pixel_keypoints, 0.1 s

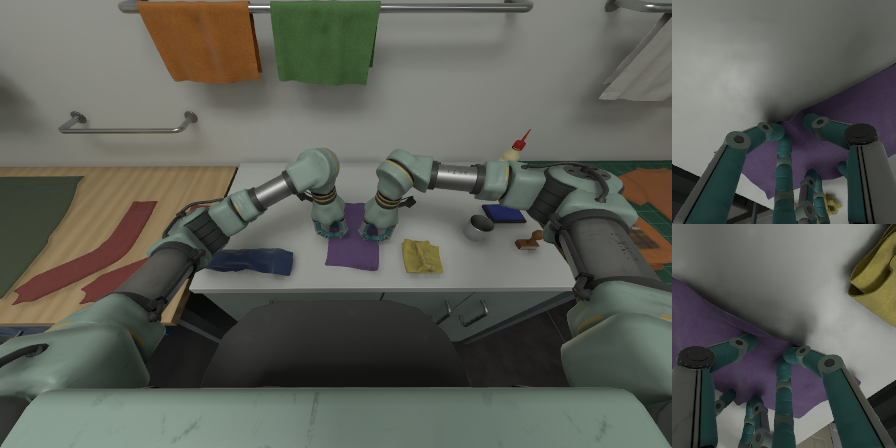R 104 34 658, -12 60 79, -9 78 -61, 24, tips 0 -43 146, 7 4 146, -8 5 147. L -7 26 663, 14 62 77, 9 -78 62, 18, tips 0 33 146, 7 -5 146, -9 -5 146. Base. Head 0 52. Camera 973, 0 -62 -79

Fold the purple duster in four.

R546477504534509499534524507t500502502i502501501m500500499 L490471505497504507496522499t500500500i502499501m500500500 B500500500
